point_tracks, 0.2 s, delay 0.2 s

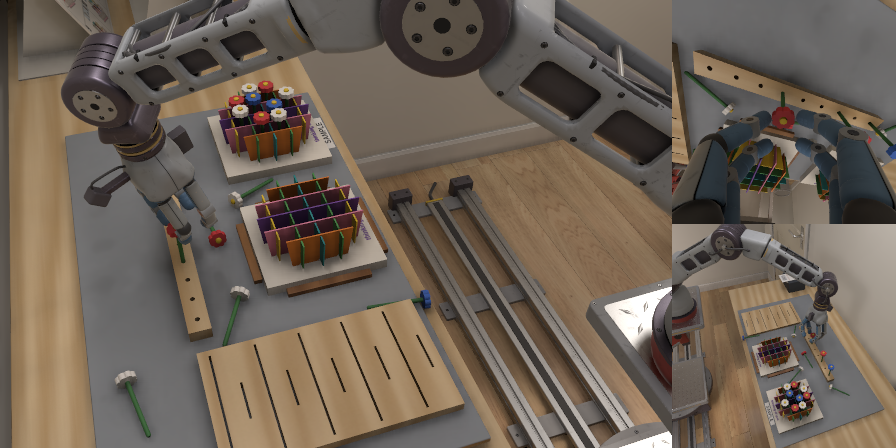R -202 -8 977, 17 58 80, -65 -54 54, 27, tips 18 -21 146, 18 22 146, -18 21 147, -18 -21 147. Base. Camera 777, 0 -72 -70
0: (151.2, 159.1, 0.882)
1: (194.3, 226.4, 0.965)
2: (175.4, 207.8, 0.990)
3: (0.018, -0.021, 0.146)
4: (0.018, 0.022, 0.146)
5: (-0.018, 0.021, 0.147)
6: (-0.018, -0.021, 0.147)
base: (0.000, 0.000, 0.000)

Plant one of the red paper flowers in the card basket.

0: (151.2, 159.0, 0.882)
1: (189.9, 222.0, 0.971)
2: (179.7, 211.9, 0.984)
3: (0.018, -0.016, 0.146)
4: (0.018, 0.016, 0.146)
5: (-0.018, 0.015, 0.146)
6: (-0.018, -0.015, 0.146)
